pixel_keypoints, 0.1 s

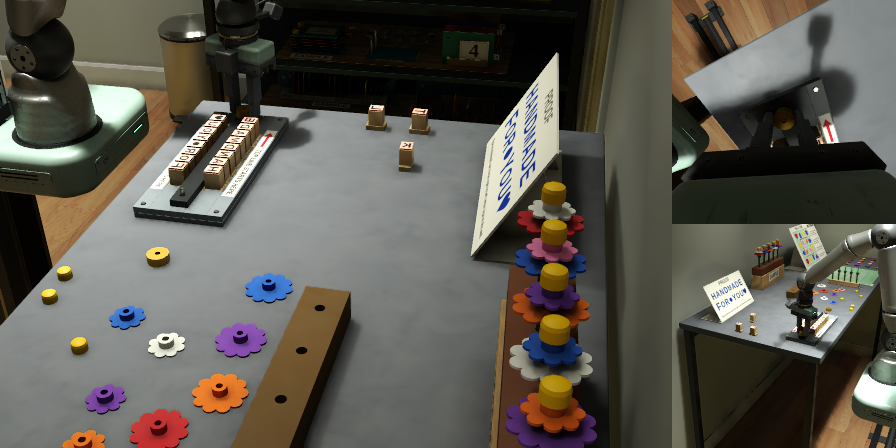R -155 -199 1491, 3 85 53, 84 27 -47, 30. Base. Camera 668, -3 -85 -53

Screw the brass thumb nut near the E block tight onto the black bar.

R403224500399320500417329499 B500500500
